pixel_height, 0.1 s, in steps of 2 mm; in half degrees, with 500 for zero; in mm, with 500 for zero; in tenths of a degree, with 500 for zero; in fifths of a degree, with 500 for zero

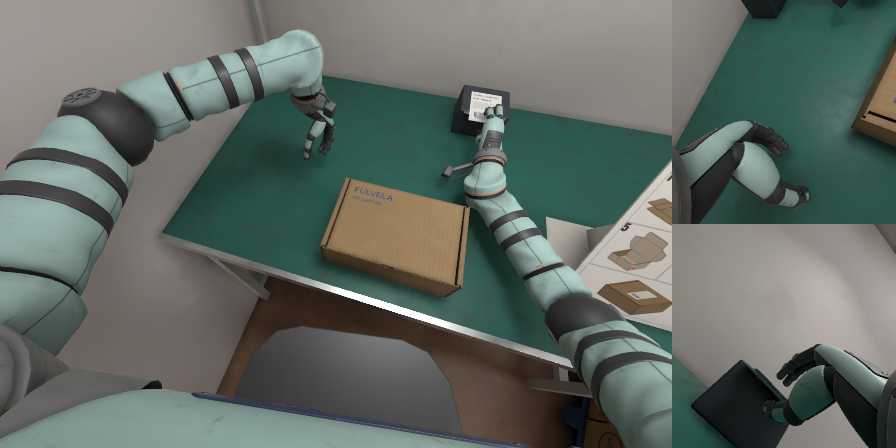R 357 455 519, 27 46 85, 14 -89 43, 31, tips 13 17 104, 18 61 105, 4 61 105. L -56 445 423, -28 87 -41, -49 -50 -71, 52, tips 12 -7 104, 18 -72 105, 4 -72 105. Base. Head 7 52. Camera 1310, -2 88 47, 100 2 0

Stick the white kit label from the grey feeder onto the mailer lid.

R483119427500500500499t500500500i500500500m500500500 L315151433500500500499t500500500i500500500m500500500 B500500500
